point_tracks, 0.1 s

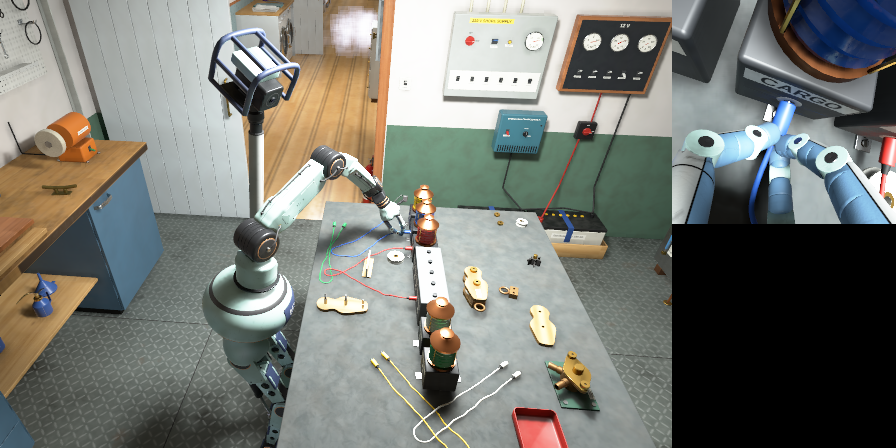R 296 29 1990, 58 75 33, -24 54 -80, 5, tips 0 -12 144, -5 3 145, -13 3 152. Base. Camera 1196, 1 -82 -57
0: (387.3, 209.0, 1.950)
1: (402.2, 228.0, 2.000)
2: (401.5, 231.1, 1.980)
3: (0.000, -0.012, 0.144)
4: (-0.005, 0.003, 0.145)
5: (-0.013, 0.003, 0.152)
base: (0.000, 0.000, 0.000)

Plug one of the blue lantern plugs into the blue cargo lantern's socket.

0: (391.1, 210.5, 1.949)
1: (406.3, 228.8, 2.002)
2: (405.3, 233.3, 1.973)
3: (0.000, 0.001, 0.138)
4: (-0.020, -0.012, 0.131)
5: (0.020, -0.012, 0.130)
